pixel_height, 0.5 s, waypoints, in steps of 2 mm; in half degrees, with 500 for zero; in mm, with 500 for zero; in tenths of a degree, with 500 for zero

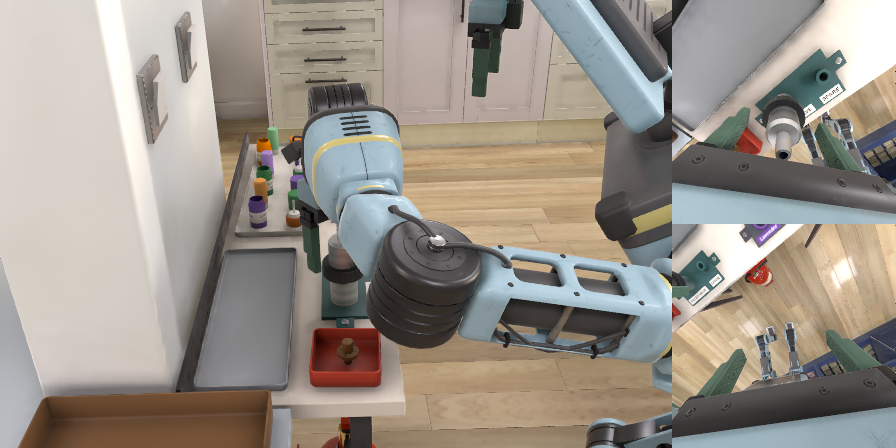R 220 346 1061, 0 100 0, 34 0 94, 110. L -8 528 856, 0 100 0, 80 0 61, 90. Base. Camera 1477, -2 49 87, 100 3 0

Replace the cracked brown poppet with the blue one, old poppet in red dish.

R485075565 L351187524500468500500 B500500500
